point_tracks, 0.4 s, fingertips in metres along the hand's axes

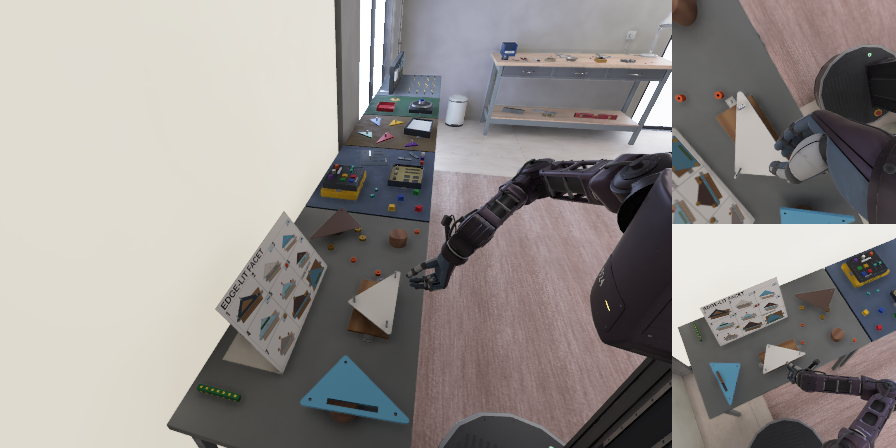R 195 140 856, -90 35 25, 43 71 55, 14, tips 12 26 105, 19 53 105, 5 52 106, -9 34 52, -18 33 48. Base. Camera 1501, -3 -81 -59
0: (457.9, 262.4, 0.826)
1: (409.3, 273.3, 0.846)
2: (413.3, 281.6, 0.865)
3 thumb: (0.012, 0.026, 0.105)
4 index: (0.019, 0.053, 0.105)
5 middle: (0.005, 0.052, 0.106)
6 ring: (-0.009, 0.034, 0.052)
7 little: (-0.018, 0.033, 0.048)
base: (0.000, 0.000, 0.000)

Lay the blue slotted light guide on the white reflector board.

0: (457.8, 261.3, 0.824)
1: (409.1, 272.3, 0.844)
2: (413.1, 280.5, 0.863)
3 thumb: (0.013, 0.026, 0.105)
4 index: (0.019, 0.054, 0.105)
6 ring: (-0.009, 0.034, 0.055)
7 little: (-0.018, 0.033, 0.049)
